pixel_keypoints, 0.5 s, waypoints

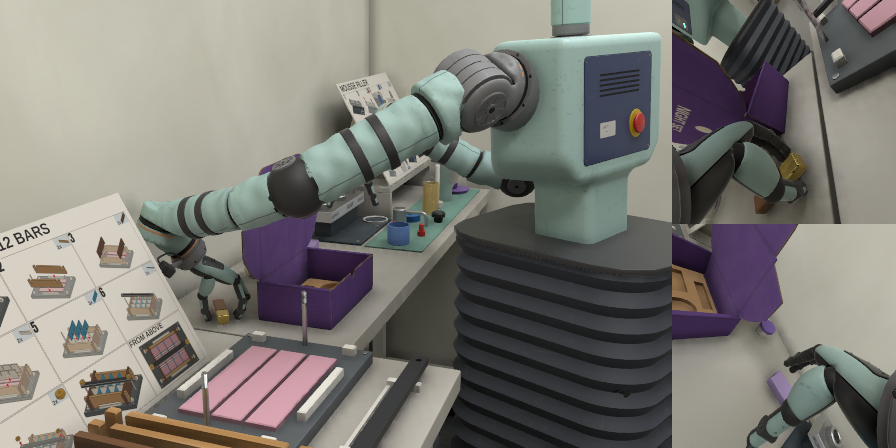R 35 -47 1695, 1 96 27, -100 3 -6, 81, tips 13 -10 103, 18 89 104, 3 90 105. L -202 161 1395, -1 94 35, -97 8 -25, 38, tips 13 -14 105, 18 -64 105, 3 -64 106. Base. Camera 1335, -1 -96 -26

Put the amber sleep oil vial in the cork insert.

R515385500t500500500i500500500 L384542501374636501400632500t500495500i500505500m500506500 B500500500
